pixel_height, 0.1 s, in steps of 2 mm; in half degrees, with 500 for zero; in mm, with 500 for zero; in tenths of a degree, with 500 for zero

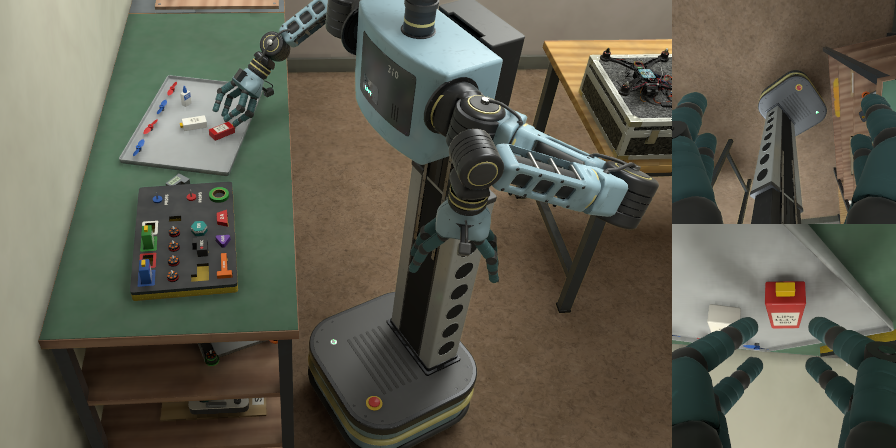R -258 1137 1586, -58 68 -45, 62 0 -79, 37, tips 19 -27 132, 19 26 131, -19 26 131, -19 -26 132. L 223 872 815, 0 100 0, -99 0 15, 112, tips 19 66 131, 19 -66 131, -19 -66 131, -19 66 131. Base. Camera 2046, 2 70 72, 100 -3 0

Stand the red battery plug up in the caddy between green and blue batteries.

R226117450500500500503t500499500i500502500m500502500r500498500 L453262587
